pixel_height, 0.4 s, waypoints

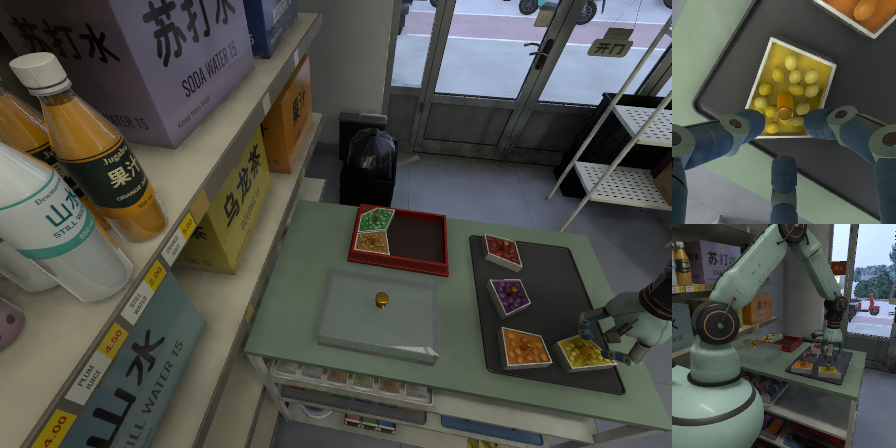R 537 635 248, -1 100 -1, 4 1 100, 30, tips 0 -23 146, 20 12 146, -20 12 147. Base. Camera 724, 0 75 66, 100 0 0

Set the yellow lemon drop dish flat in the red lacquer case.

R593345062500500500484t500509500i493496500m507496500
